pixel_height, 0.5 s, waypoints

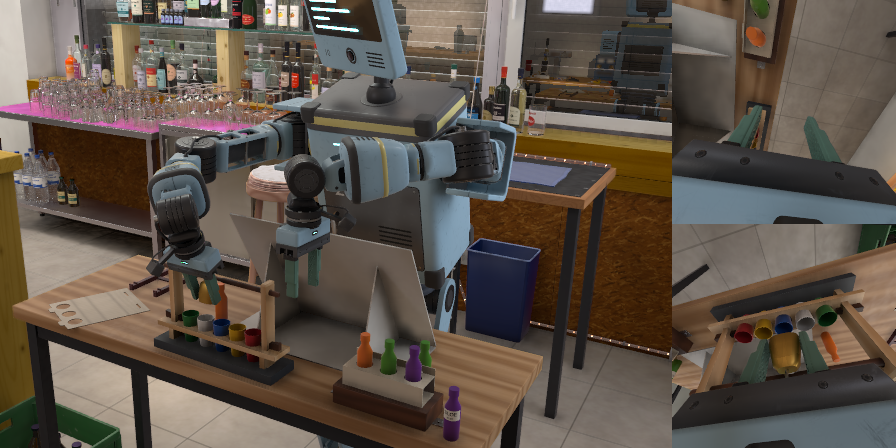R -263 628 1451, 18 94 29, -86 0 52, 41. L -53 539 1302, -1 100 -1, -52 -2 -85, 60. Base. Camera 791, 0 31 95, 100 -1 0

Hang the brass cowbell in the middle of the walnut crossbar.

R209301145500500500490 L302284252 B500500500
